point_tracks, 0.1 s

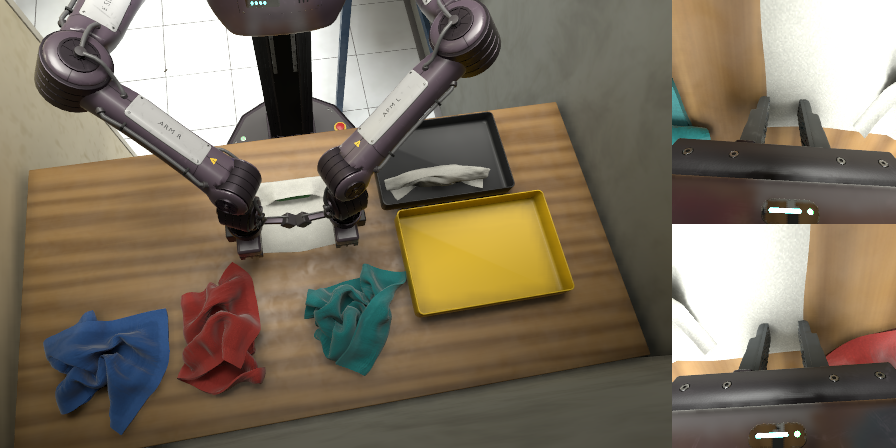R -184 44 1036, -4 33 94, 14 94 -32, 30. L 13 21 1051, -3 33 94, -15 -93 32, 30. Base. Camera 1012, 3 -33 -94
0: (245.9, 225.3, 0.923)
1: (252.7, 232.3, 1.044)
2: (254.7, 253.2, 1.028)
10: (343.0, 213.7, 0.938)
11: (339.0, 222.0, 1.059)
12: (342.4, 242.4, 1.043)
base: (0.000, 0.000, 0.000)

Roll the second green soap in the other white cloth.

0: (246.2, 225.9, 0.926)
1: (253.0, 233.3, 1.047)
2: (254.8, 252.9, 1.032)
10: (342.8, 214.1, 0.940)
11: (338.9, 222.8, 1.060)
12: (342.1, 242.1, 1.045)
